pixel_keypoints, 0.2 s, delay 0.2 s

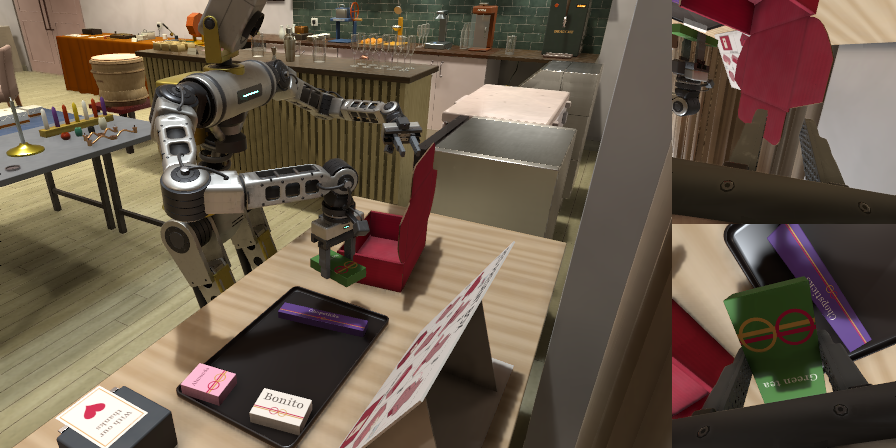R 3 92 1051, -2 89 46, -71 31 -63, 60. L 210 -205 1371, 16 68 -72, 99 -7 15, 33. Base. Camera 1445, 0 -89 -45

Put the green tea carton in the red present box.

R525456572530518569515537567 L562357500581390500563391500 B500500500
